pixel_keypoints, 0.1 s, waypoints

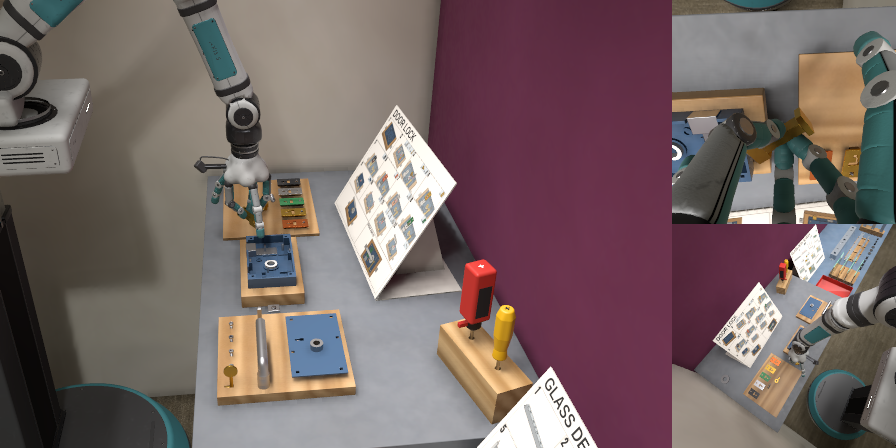R -201 -29 1608, -3 83 55, 75 -34 56, 6, tips 0 -12 146, 89 -29 145, 6 9 147, -6 9 146, -89 -29 145. Base. Camera 1713, 2 -86 -51

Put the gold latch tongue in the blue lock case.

R411421478410491484418491477t500517490i500500500m492486491r508488491l500500500 B500500500
